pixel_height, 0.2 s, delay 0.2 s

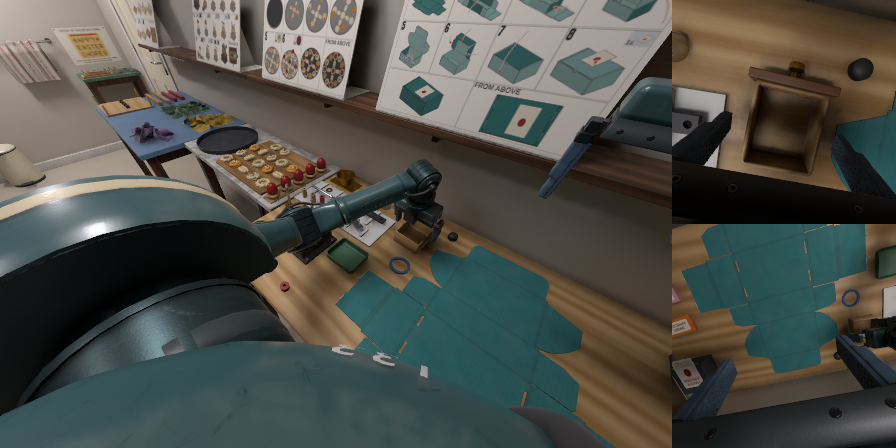R 321 170 200, 0 100 0, -72 0 69, 110. L 239 476 474, 21 96 19, 69 0 -72, 110. Base. Head 44 44. Camera 533, 0 70 71, 100 0 0

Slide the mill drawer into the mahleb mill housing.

R610207364 L420224037500498499500
